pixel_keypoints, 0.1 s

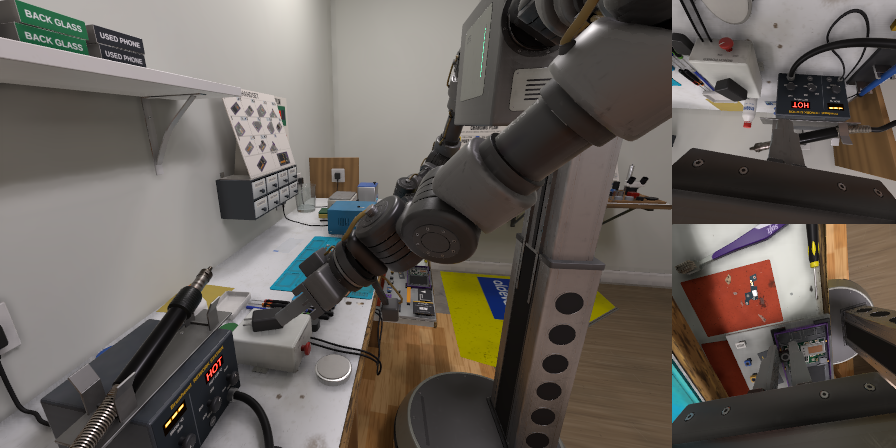R 274 134 1130, 3 95 30, 98 4 -22, 15. L -75 137 463, -71 60 37, -34 17 -92, 0. Base. Camera 528, -3 -95 -30

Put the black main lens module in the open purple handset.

R575506515570552513577552515 L506571500445640495453630504 B500500500
